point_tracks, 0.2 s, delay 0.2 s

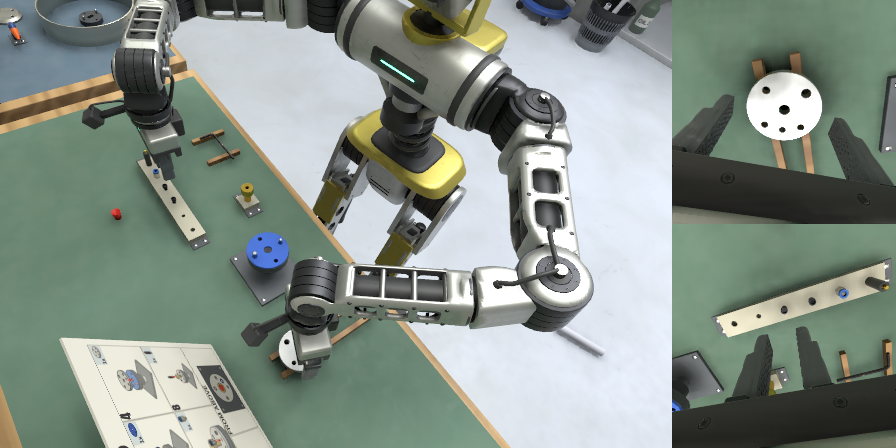R -317 -105 804, -14 57 81, -53 -73 43, 24. L -57 201 726, -14 57 81, -24 -81 53, 92. Base. Camera 756, 14 -57 -81
0: (150.7, 116.3, 0.707)
1: (168.4, 174.4, 0.795)
2: (159.8, 158.2, 0.814)
10: (307.5, 314.1, 0.629)
11: (294.6, 312.1, 0.756)
12: (308.1, 376.3, 0.696)
base: (0.000, 0.000, 0.000)

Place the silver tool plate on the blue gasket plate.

0: (150.6, 116.4, 0.707)
1: (168.3, 174.6, 0.795)
2: (159.8, 158.4, 0.814)
10: (305.8, 319.1, 0.645)
11: (293.5, 316.3, 0.772)
12: (306.6, 379.4, 0.712)
